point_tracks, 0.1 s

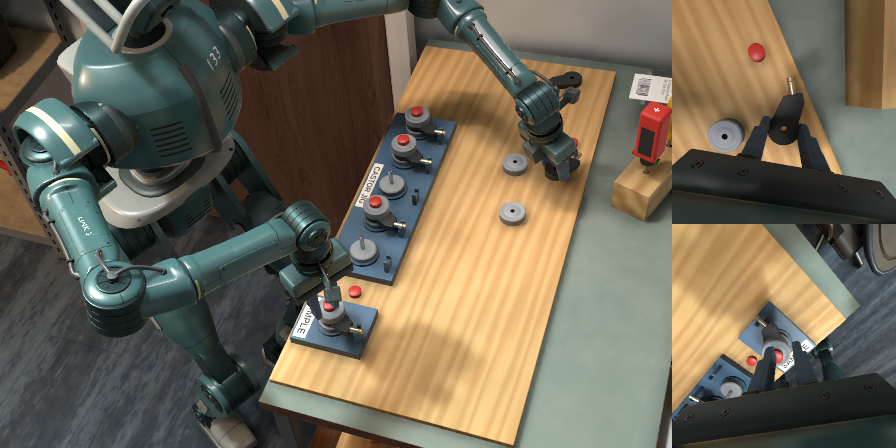R -19 138 1570, 13 65 75, -81 51 -30, 24. L 422 -108 1794, 34 50 80, 52 61 -60, 38. Base. Camera 1390, -12 -65 -75
0: (313.2, 260.9, 1.480)
1: (334.4, 298.2, 1.577)
2: (313.2, 312.0, 1.564)
10: (544.4, 131.0, 1.698)
11: (564.6, 175.5, 1.776)
12: (544.7, 158.3, 1.811)
base: (0.000, 0.000, 0.000)

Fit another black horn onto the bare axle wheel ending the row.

0: (301.1, 271.9, 1.469)
1: (323.2, 308.8, 1.565)
2: (301.9, 322.8, 1.552)
10: (528.9, 123.8, 1.669)
11: (548.4, 169.8, 1.748)
12: (534.2, 153.9, 1.778)
